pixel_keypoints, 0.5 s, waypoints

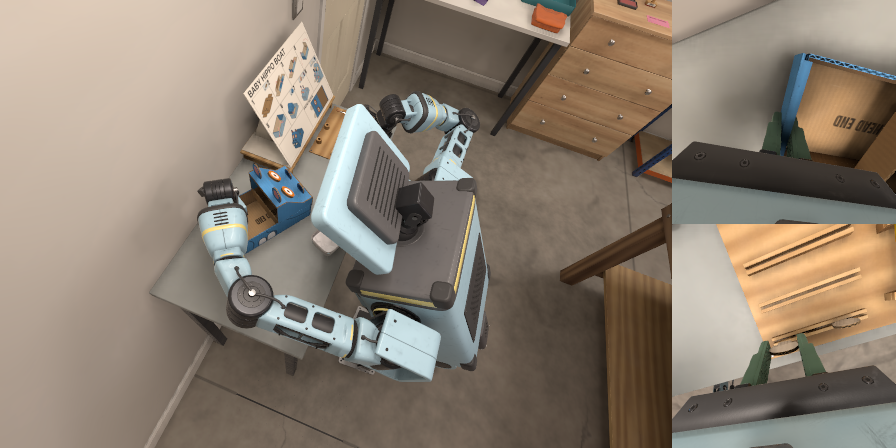R 119 -279 1255, -29 40 87, 45 -75 49, 37. L -329 20 1068, -12 49 87, 77 -50 39, 9. Base. Camera 1881, 12 -48 -87

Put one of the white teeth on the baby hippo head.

R520342447512391443523386432 L389478500397505498392510502 B500500500
